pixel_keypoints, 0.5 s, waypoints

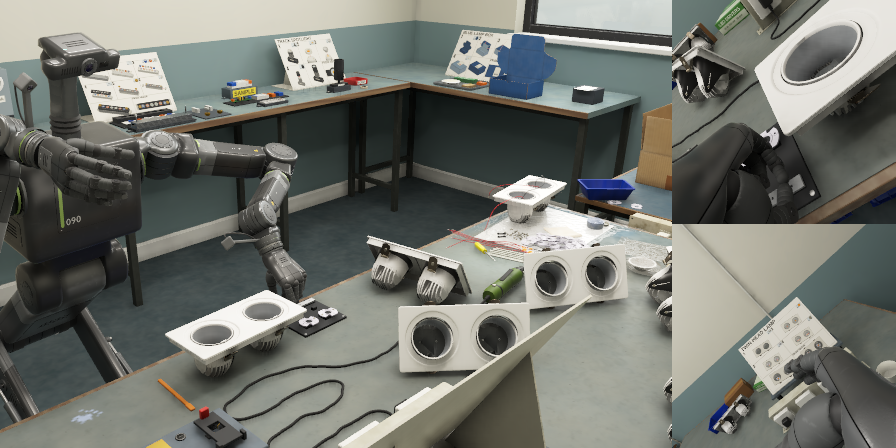R -339 -94 1118, 95 12 28, 22 40 -89, 96, tips 15 -12 123, 21 106 124, 4 106 125, -13 107 122, -28 104 102. L -123 201 1626, 0 93 37, -70 -27 67, 0, tips 17 -37 106, 19 -51 107, 6 -44 67, -10 -41 60, -21 -40 54. Base. Camera 1572, 1 -93 -37

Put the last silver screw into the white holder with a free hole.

R211395500292395500288430500 L459550469454616474461621475t500497498i500502499m500499500r500500500l500500500 B500500500
